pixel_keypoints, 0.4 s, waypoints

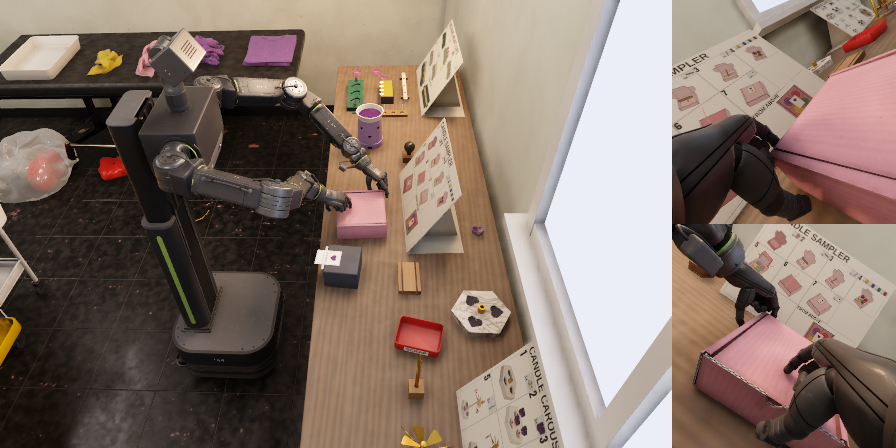R 13 -58 1832, 19 54 82, 98 -12 -14, 41, tips 13 3 104, 13 77 105, 5 36 63, -8 34 56, -18 33 50. L 160 -109 1908, 23 87 44, -76 -13 64, 37, tips 13 -5 104, 13 -73 105, 5 -37 62, -8 -33 55, -18 -33 50. Base. Camera 1316, -4 -71 -70

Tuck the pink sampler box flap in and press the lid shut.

R496439495496471494509469496t500512500i500487500m500500500r500500500l500500500 L537404493536448495550451491t500500500i500499500m501501501r500500500l500500500 B500500500
